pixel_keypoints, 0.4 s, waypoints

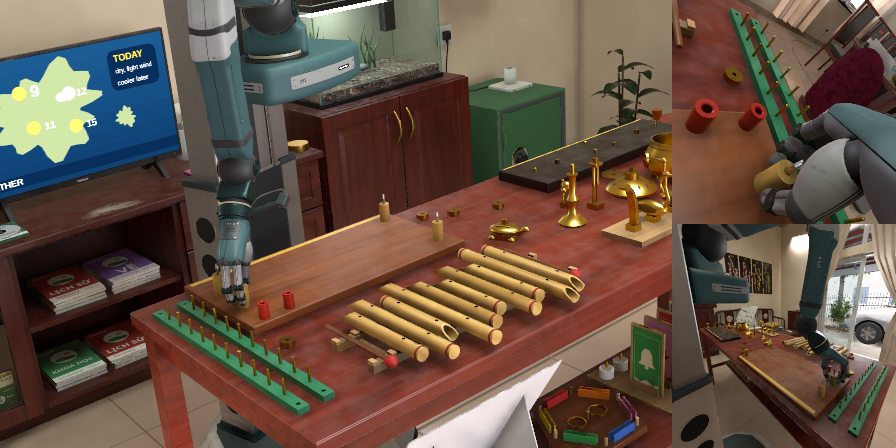R -175 129 1743, 10 93 35, -23 37 -90, 19, tips 14 30 123, 24 66 125, 6 63 125. Base. Camera 1551, -10 -93 -36

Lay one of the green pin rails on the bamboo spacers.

R396513500410594503401611496t500493501i500504501m500508501 B500500500
